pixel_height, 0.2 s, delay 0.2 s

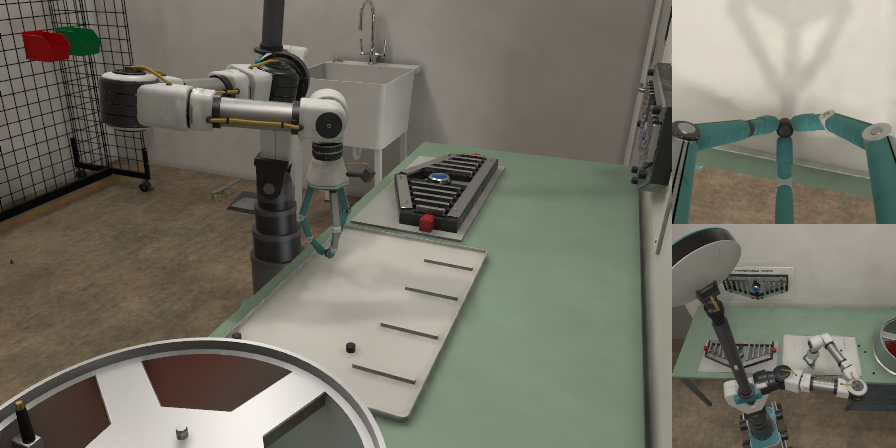R -18 559 1117, 0 100 0, -66 -1 -75, 11, tips 0 -12 199, 11 7 199, -9 6 199. Base. Camera 611, 0 41 91, 100 0 0

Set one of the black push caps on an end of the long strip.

R378220072501500500489t500507498i491492496m507496497 B500500500
